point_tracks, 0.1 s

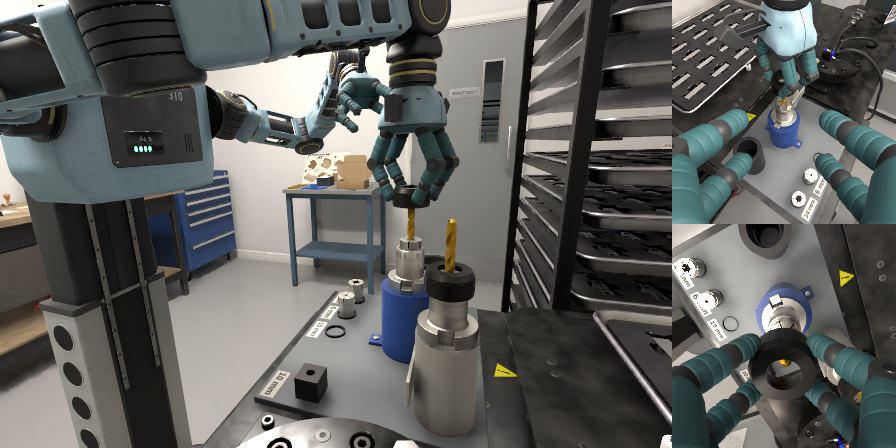R 104 -46 461, 4 97 24, 72 13 -68, 30, tips 19 -23 130, 19 23 131, -19 22 130, -19 -22 130. L 66 -193 601, 19 73 -65, -98 8 -19, 49, tips 19 32 131, 19 -33 131, -19 -33 131, -19 32 131. Base. Camera 325, -4 -97 -24
0: (411.2, 98.5, 0.433)
1: (394.8, 188.8, 0.478)
2: (426.4, 191.2, 0.444)
3: (0.019, -0.023, 0.130)
4: (0.019, 0.023, 0.131)
5: (-0.019, 0.022, 0.130)
6: (-0.019, -0.022, 0.130)
10: (356.0, 85.7, 0.680)
11: (352.8, 116.8, 0.595)
12: (389.2, 116.0, 0.608)
13: (0.019, 0.032, 0.131)
14: (0.019, -0.033, 0.131)
15: (-0.019, -0.033, 0.131)
16: (-0.019, 0.032, 0.131)
base: (0.000, 0.000, 0.000)

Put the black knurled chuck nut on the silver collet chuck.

0: (411.1, 123.0, 0.440)
1: (397.1, 211.4, 0.472)
2: (422.8, 211.7, 0.464)
3: (0.018, 0.003, 0.119)
4: (0.020, -0.019, 0.107)
5: (-0.018, -0.017, 0.108)
6: (-0.018, 0.018, 0.107)
10: (356.0, 85.8, 0.680)
11: (352.9, 116.8, 0.595)
12: (389.0, 116.0, 0.608)
13: (0.019, 0.033, 0.131)
